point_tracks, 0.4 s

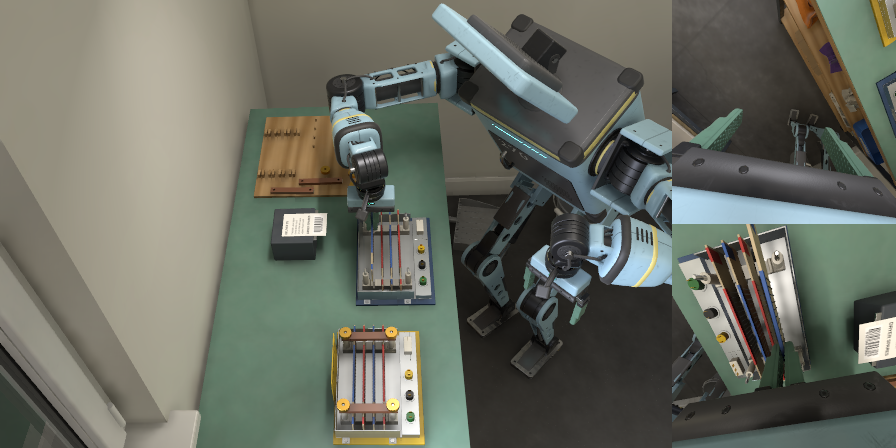R 90 2 1738, 7 64 77, -100 1 7, 5. L 452 160 1462, 7 64 76, -64 -55 53, 110. Base. Camera 1445, -7 -65 -76
0: (369.8, 191.3, 1.646)
1: (376.1, 223.6, 1.737)
2: (366.1, 223.8, 1.739)
10: (560.6, 265.1, 1.370)
11: (526.2, 280.7, 1.496)
12: (576.3, 318.6, 1.427)
base: (0.000, 0.000, 0.000)

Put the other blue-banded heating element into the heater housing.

0: (370.3, 199.0, 1.668)
1: (375.6, 230.7, 1.759)
2: (367.7, 230.8, 1.760)
10: (560.7, 265.1, 1.370)
11: (526.2, 280.6, 1.495)
12: (576.3, 318.6, 1.427)
